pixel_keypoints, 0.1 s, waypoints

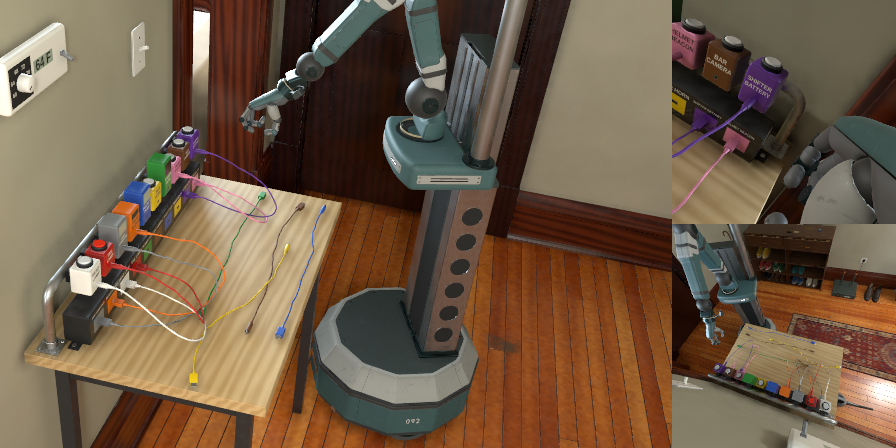R -212 -243 2232, -15 94 32, -98 -19 10, 15, tips 17 26 106, 17 68 108, 6 43 74. Base. Camera 1216, 11 -83 -55

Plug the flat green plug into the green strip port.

R431321504433386504418382504i500501500m500500499 B500500500
